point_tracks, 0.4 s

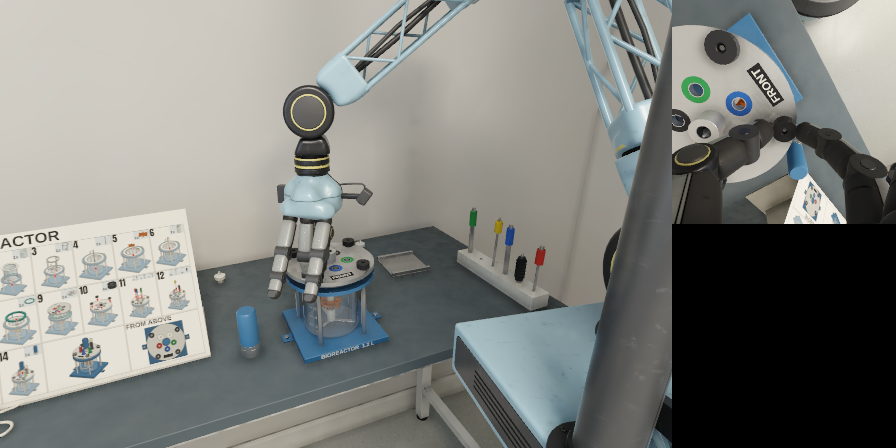R -36 79 754, 2 95 33, -26 32 -91, 21, tips 0 -23 176, 30 123 158, 0 21 178, -30 121 160. Base. Camera 535, -4 -93 -37
0: (312.7, 203.0, 0.715)
1: (318.7, 261.2, 0.773)
2: (311.9, 270.4, 0.735)
3: (0.000, -0.023, 0.176)
4: (0.030, 0.123, 0.158)
5: (0.000, 0.021, 0.178)
6: (-0.030, 0.121, 0.160)
base: (0.000, 0.000, 0.000)

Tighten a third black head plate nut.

0: (312.7, 203.6, 0.715)
1: (317.5, 264.1, 0.763)
2: (312.7, 268.7, 0.744)
3: (0.000, 0.012, 0.157)
4: (0.030, 0.112, 0.167)
5: (0.000, -0.034, 0.142)
6: (-0.030, 0.111, 0.168)
